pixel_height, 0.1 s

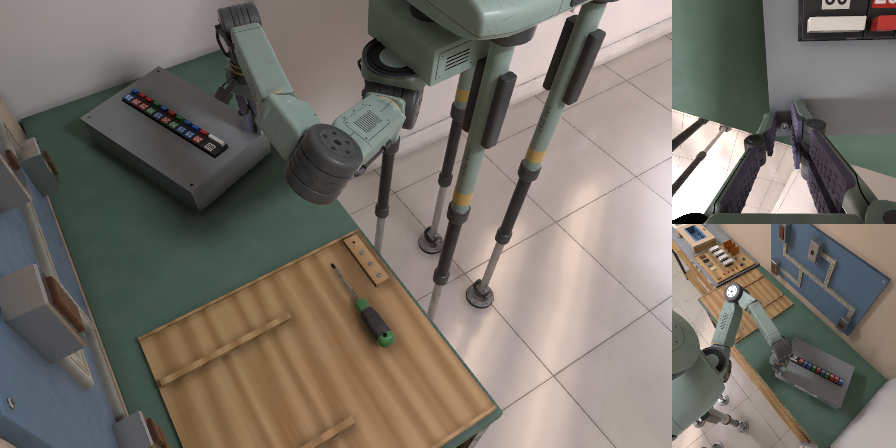R -183 828 895, 0 100 0, -78 0 63, 15. Base. Camera 923, -1 80 60, 100 1 0

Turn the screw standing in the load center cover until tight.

R257123095500450500500
